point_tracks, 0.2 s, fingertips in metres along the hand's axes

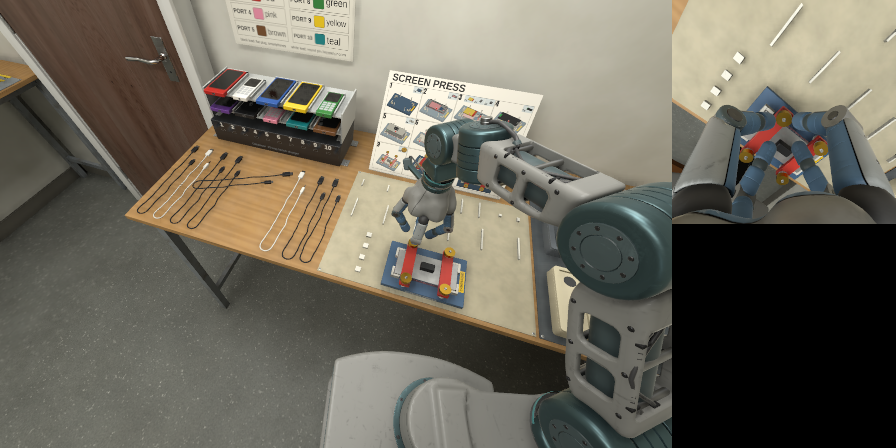R 200 14 720, 0 60 80, 93 29 -22, 36, tips 0 -28 158, 27 0 158, 0 27 157, -28 0 157. Base. Camera 690, 0 -60 -80
0: (429.8, 195.7, 0.624)
1: (405.8, 225.4, 0.726)
2: (428.6, 232.2, 0.714)
3 thumb: (0.000, -0.028, 0.158)
4 index: (0.027, 0.000, 0.158)
5 middle: (0.000, 0.027, 0.157)
6 ring: (-0.028, 0.000, 0.157)
base: (0.000, 0.000, 0.000)

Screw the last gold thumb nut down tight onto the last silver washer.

0: (434.9, 183.2, 0.595)
1: (409.2, 216.1, 0.697)
2: (433.1, 223.0, 0.685)
3 thumb: (0.000, -0.027, 0.157)
5 middle: (0.000, 0.028, 0.158)
6 ring: (-0.029, 0.000, 0.158)
